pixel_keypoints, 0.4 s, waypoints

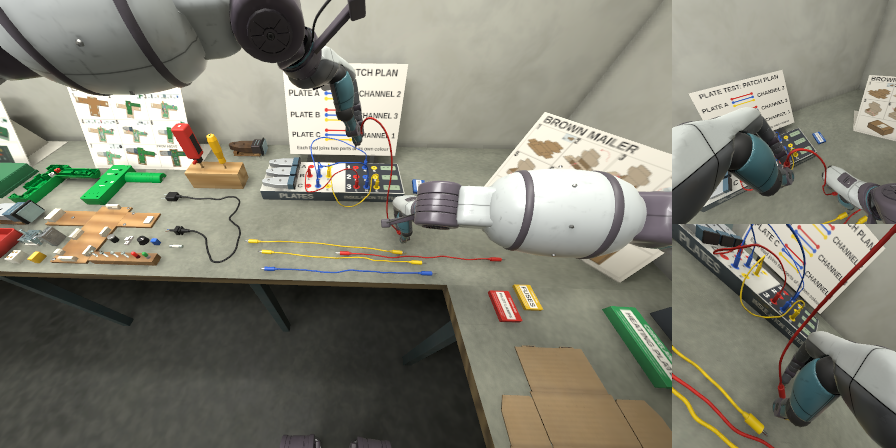R 198 23 678, 12 65 75, -3 -76 65, 14, tips 22 34 153, 23 82 155, 8 54 93. L 42 -191 467, 38 67 64, -16 73 -67, 0, tips 23 -43 153, 26 -69 155, 9 -56 78. Base. Camera 1353, 0 -63 -78

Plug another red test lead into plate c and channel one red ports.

R569467500565513505564504496t500506500i501493500m501500500 L496267502518365501520359501t504484495i502515495m500500500 B500500500
